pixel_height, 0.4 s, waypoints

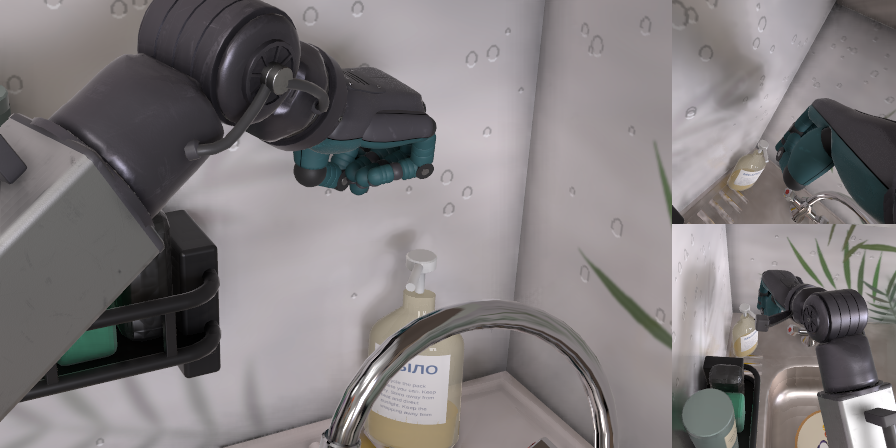R 24 312 731, 8 92 38, 71 -32 63, 0, tips 22 45 80, 18 50 119, 6 37 87, -9 32 78, -20 32 70. Camera 594, 1 43 91, 100 -2 0

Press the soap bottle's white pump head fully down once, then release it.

R421202251517520500500t499500500i500500500m500500500r500500500l500500500
